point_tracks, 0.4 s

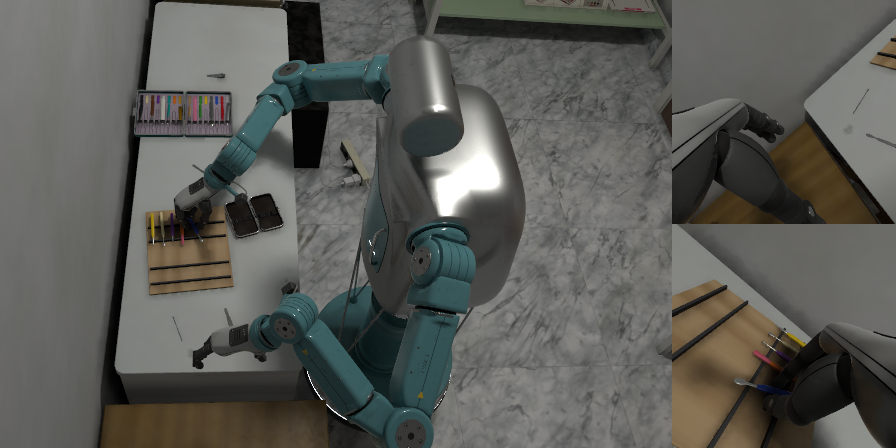R -338 3 1658, -9 68 72, -98 8 -21, 5, tips 15 33 124, 15 61 126, 6 44 74. L -201 258 1340, -13 56 82, 99 0 15, 96, tips 15 12 123, 21 -106 124, 4 -106 125. Base. Camera 1598, 13 -56 -82
0: (190.1, 187.9, 1.571)
1: (198.2, 223.7, 1.660)
2: (187.7, 224.6, 1.655)
3: (0.015, 0.033, 0.124)
4: (0.015, 0.061, 0.126)
5: (0.006, 0.044, 0.074)
10: (230.8, 329.6, 1.243)
11: (260.6, 356.2, 1.349)
12: (199.7, 357.9, 1.331)
13: (0.015, 0.012, 0.123)
14: (0.021, -0.106, 0.124)
15: (0.004, -0.106, 0.125)
base: (0.000, 0.000, 0.000)

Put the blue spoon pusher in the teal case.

0: (190.0, 187.7, 1.570)
1: (197.1, 223.6, 1.659)
2: (188.5, 224.3, 1.655)
3: (0.015, 0.038, 0.124)
4: (0.016, 0.053, 0.126)
10: (230.8, 329.7, 1.243)
11: (260.6, 356.3, 1.349)
12: (199.7, 357.9, 1.331)
